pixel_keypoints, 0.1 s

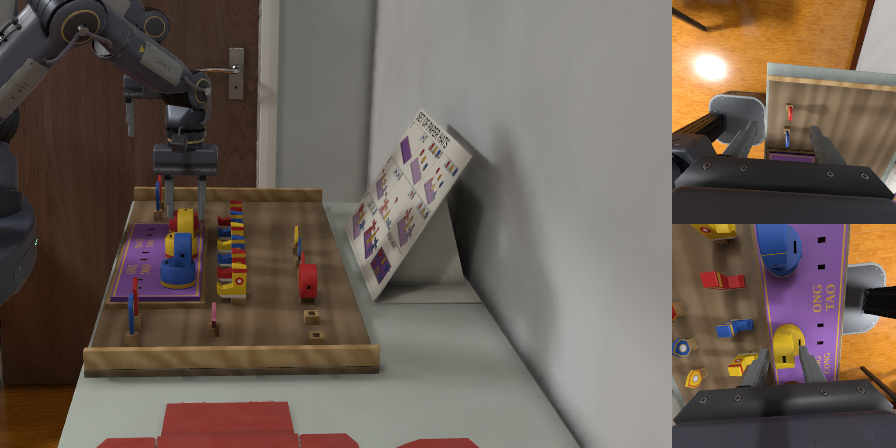R -271 -22 1754, -4 96 29, -99 -1 -12, 42. L -391 -197 2067, -4 95 30, 99 1 12, 74. Base. Camera 631, 4 -95 -30

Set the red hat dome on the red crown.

R357363490374462490339461490 L316276500 B500500500
